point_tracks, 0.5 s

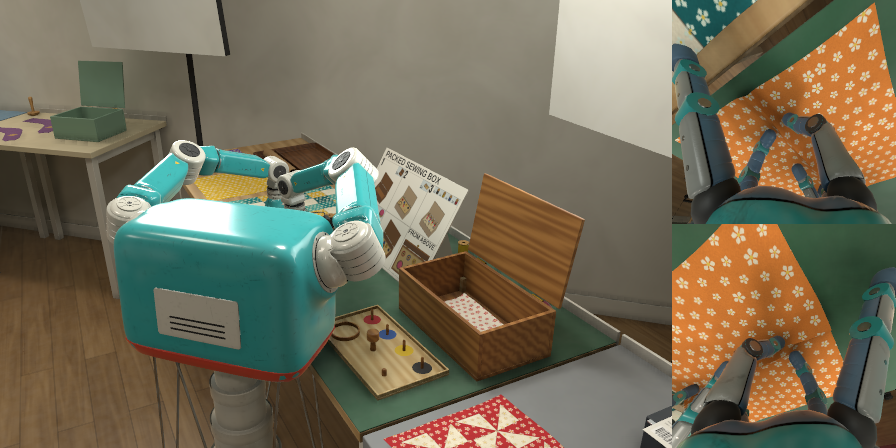R -111 83 1842, 4 91 41, -80 27 -53, 12, tips 0 -8 124, 96 0 109, 0 17 123, -92 0 112. L -174 30 1970, 4 91 41, 80 -27 53, 16, tips 0 7 123, 96 0 109, 0 -22 123, -96 0 108. Base. Camera 825, -3 -92 -40
0: (294.2, 213.9, 1.793)
1: (301.6, 249.8, 1.850)
2: (292.4, 253.1, 1.833)
3: (0.000, -0.008, 0.124)
4: (0.096, 0.000, 0.109)
5: (0.000, 0.017, 0.123)
6: (-0.092, 0.000, 0.112)
10: (276.2, 197.1, 1.921)
11: (284.2, 231.1, 1.979)
12: (274.4, 234.3, 1.960)
13: (0.000, 0.007, 0.123)
14: (0.096, 0.000, 0.109)
15: (0.000, -0.022, 0.123)
16: (-0.096, 0.000, 0.108)
base: (0.000, 0.000, 0.000)

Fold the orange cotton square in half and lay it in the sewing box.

0: (294.3, 215.0, 1.794)
1: (299.9, 251.6, 1.848)
2: (294.2, 253.7, 1.838)
3: (0.000, 0.005, 0.115)
4: (0.088, 0.000, 0.115)
5: (0.000, -0.004, 0.112)
6: (-0.087, 0.000, 0.116)
10: (276.2, 197.8, 1.923)
11: (282.7, 232.2, 1.978)
12: (275.8, 234.5, 1.964)
13: (0.000, -0.001, 0.121)
15: (0.000, -0.015, 0.121)
16: (-0.095, 0.000, 0.109)
